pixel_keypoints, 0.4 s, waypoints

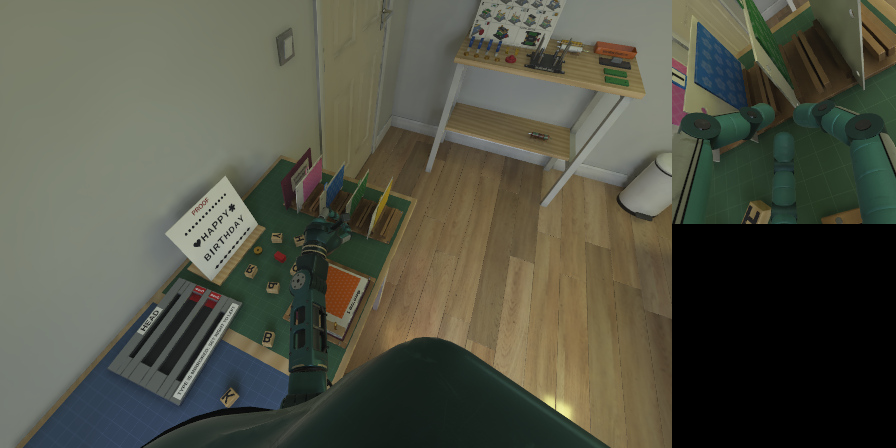R 3 -1 868, 35 -31 88, 23 94 24, 19, tips 0 -18 152, 16 9 152, -16 9 153. Base. Head -52 52. Camera 768, 0 -62 -78

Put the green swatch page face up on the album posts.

R491512553504479545508502548t500502500i500500500m502499500 B500500500
